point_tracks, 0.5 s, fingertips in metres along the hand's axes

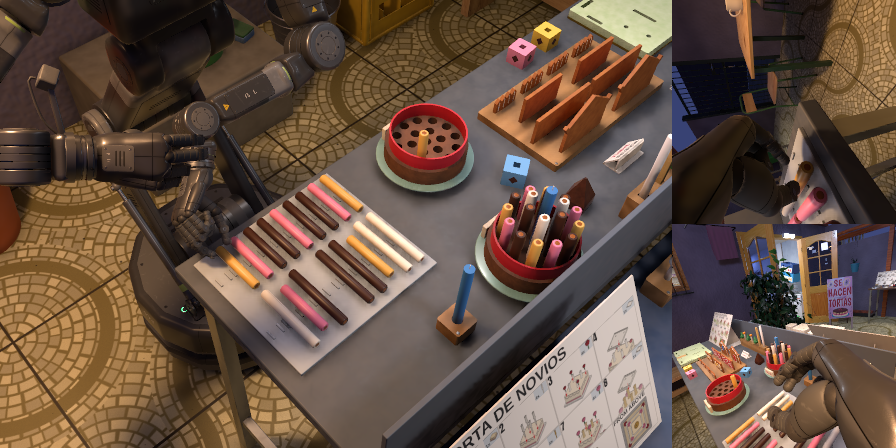R -214 -112 1072, 47 -13 87, 88 12 -45, 24, tips 15 27 124, 23 66 126, 7 66 125, -10 40 66, -21 39 60. L -214 38 1355, 59 78 19, 68 -61 41, 10, tips 15 -29 124, 15 -65 125, 6 -43 74, -10 -40 66, -21 -39 60. Base. Camera 1932, 0 -62 -79
0: (125.4, 148.1, 0.967)
1: (173.2, 143.1, 1.082)
2: (197.6, 145.3, 1.062)
3 thumb: (0.015, 0.027, 0.124)
4 index: (0.023, 0.066, 0.126)
5 middle: (0.007, 0.066, 0.125)
6 ring: (-0.010, 0.040, 0.066)
7 little: (-0.021, 0.039, 0.060)
10: (174.5, 191.5, 1.332)
11: (222.7, 239.0, 1.361)
12: (210.2, 249.6, 1.348)
13 thumb: (0.015, -0.029, 0.124)
14 index: (0.015, -0.065, 0.125)
15 middle: (0.006, -0.043, 0.074)
16 ring: (-0.010, -0.040, 0.066)
17 little: (-0.021, -0.039, 0.060)
base: (0.000, 0.000, 0.000)

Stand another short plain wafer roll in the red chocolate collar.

0: (125.4, 148.0, 0.967)
1: (173.2, 143.1, 1.082)
2: (197.6, 145.3, 1.062)
5 middle: (0.007, 0.065, 0.125)
10: (176.4, 197.1, 1.345)
11: (224.0, 244.2, 1.375)
12: (211.4, 254.7, 1.362)
15 middle: (0.006, -0.044, 0.074)
16 ring: (-0.010, -0.040, 0.065)
17 little: (-0.021, -0.039, 0.059)
